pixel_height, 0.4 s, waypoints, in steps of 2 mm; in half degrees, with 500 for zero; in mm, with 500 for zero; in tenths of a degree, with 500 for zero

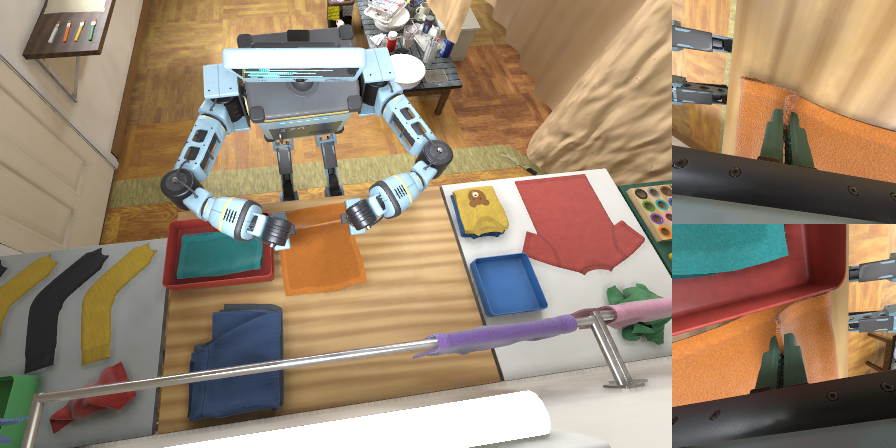R -157 984 444, -6 92 40, -15 -40 90, 3. L 72 994 503, -8 91 41, 17 41 -89, 4. Base. Camera 1835, 2 90 43, 100 -2 0

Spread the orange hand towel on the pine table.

R284238410506499501497 L350223408505500501501 B500500500
